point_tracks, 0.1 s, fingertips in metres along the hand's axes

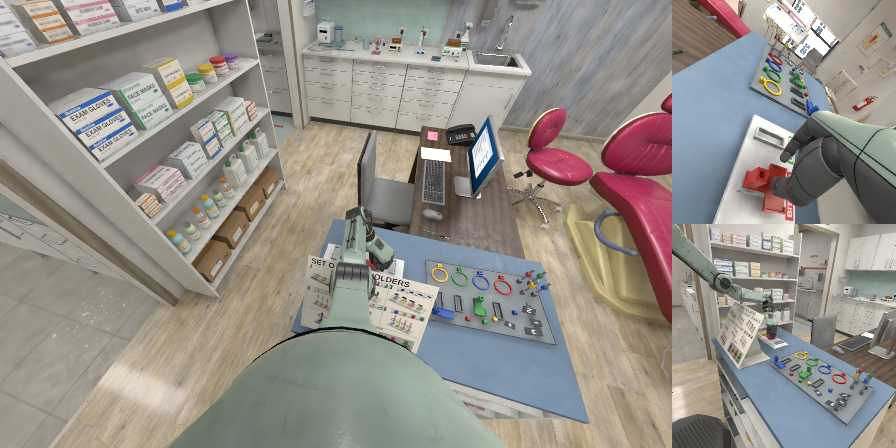R 181 168 1022, -4 67 74, 84 43 -33, 13, tips 18 34 148, 20 80 150, 8 52 89, -13 49 80. Base. Camera 944, 0 -64 -77
0: (382.8, 245.5, 0.933)
1: (373.9, 260.4, 1.028)
2: (380.9, 264.1, 1.017)
3 thumb: (0.018, 0.034, 0.148)
4 index: (0.020, 0.080, 0.150)
5 middle: (0.008, 0.052, 0.089)
6 ring: (-0.013, 0.049, 0.080)
base: (0.000, 0.000, 0.000)

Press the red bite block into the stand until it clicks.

0: (384.7, 244.0, 0.920)
1: (374.9, 259.1, 1.015)
2: (384.1, 263.8, 1.001)
3 thumb: (0.025, 0.025, 0.150)
4 index: (0.020, 0.082, 0.149)
